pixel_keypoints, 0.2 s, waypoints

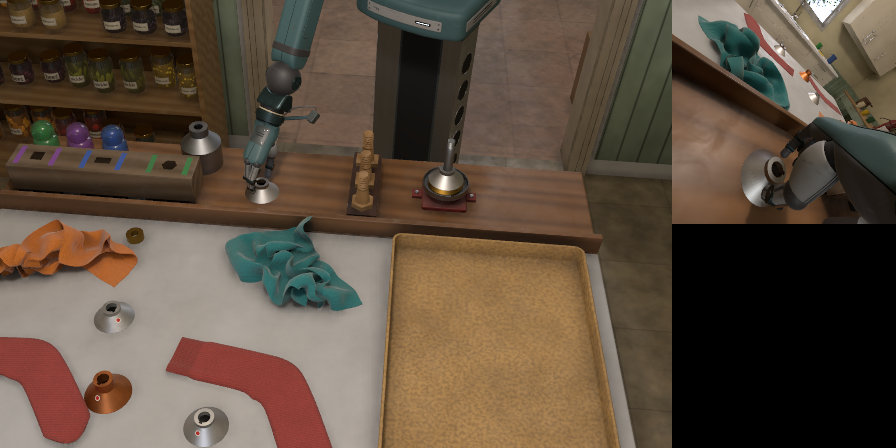R -170 -98 1713, -7 69 72, -50 60 -62, 29, tips 15 16 124, 15 78 125, 6 43 74. Base. Camera 1163, 0 -72 -70

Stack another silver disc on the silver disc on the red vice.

R434377499429423502420446497t501500500i500500500m500500500
